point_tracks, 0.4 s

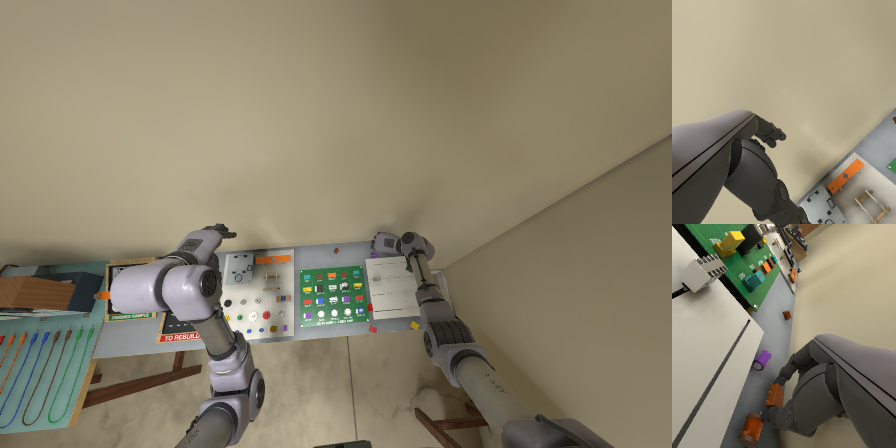R 186 90 969, -2 1 100, -99 -14 -2, 13, tips 15 26 125, 22 65 127, 5 43 74, -11 40 66, -27 38 59. L -290 81 579, -7 38 92, -5 92 -38, 96, tips 15 12 123, 26 -105 124, 5 -106 125, -16 -106 122, -40 -102 103. Base. Head -6 64. Camera 930, 0 -43 -90
0: (384.7, 246.4, 0.849)
1: (381.7, 244.4, 0.970)
2: (374.1, 243.3, 0.969)
3: (0.015, 0.026, 0.125)
4: (0.022, 0.065, 0.127)
5: (0.005, 0.043, 0.074)
6: (-0.011, 0.040, 0.066)
7: (-0.027, 0.038, 0.059)
10: (200.2, 239.9, 0.468)
11: (217.1, 277.0, 0.557)
12: (228.2, 233.2, 0.601)
13: (0.015, 0.012, 0.123)
14: (0.026, -0.105, 0.124)
15: (0.005, -0.106, 0.125)
16: (-0.016, -0.106, 0.122)
17: (-0.040, -0.102, 0.103)
base: (0.000, 0.000, 0.000)
head: (-0.099, 1.122)

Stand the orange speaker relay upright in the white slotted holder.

0: (385.2, 246.2, 0.847)
1: (380.7, 244.0, 0.967)
2: (376.1, 243.4, 0.967)
3: (0.016, 0.038, 0.122)
4: (0.021, 0.053, 0.122)
5: (0.005, 0.043, 0.070)
6: (-0.011, 0.040, 0.062)
7: (-0.027, 0.038, 0.056)
10: (200.3, 239.9, 0.468)
11: (217.1, 277.1, 0.557)
12: (228.2, 233.2, 0.601)
